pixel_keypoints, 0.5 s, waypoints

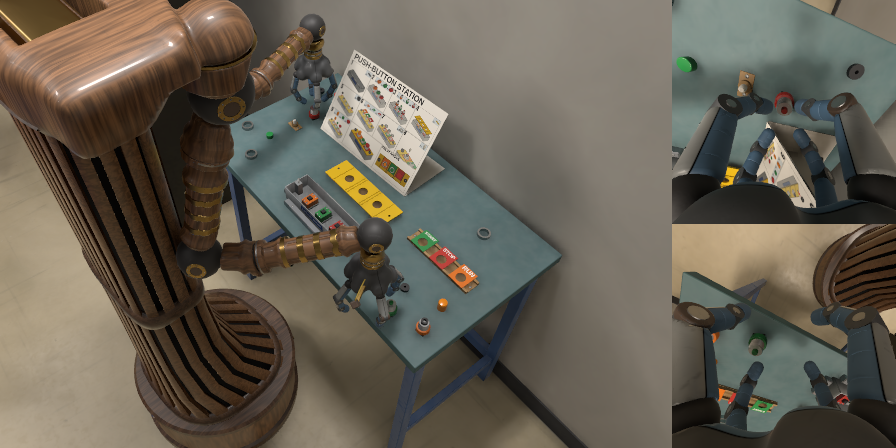R 84 199 1591, -2 62 79, -39 -73 56, 115, tips 0 -73 179, 63 0 179, 0 61 179, -63 0 179. L -77 -440 2102, -1 63 78, -19 -77 61, 49, tips 0 35 179, 35 0 179, 0 -34 179, -35 0 179. Base. Camera 1458, 1 -62 -78

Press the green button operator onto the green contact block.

R544608475547667482535623470t500523500i476500500m500477500r524500500 L477269500476301502479323499t500502500i500500500m500500500r500500500 B500500500
